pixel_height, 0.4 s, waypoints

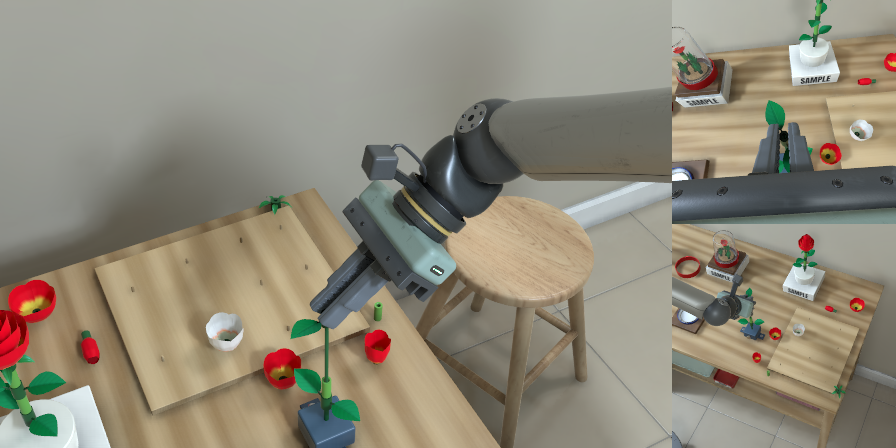R 0 631 536, -67 66 -33, -44 1 90, 9. Base. Camera 849, 1 69 72, 100 -1 0

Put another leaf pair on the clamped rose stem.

R328312211500500500499
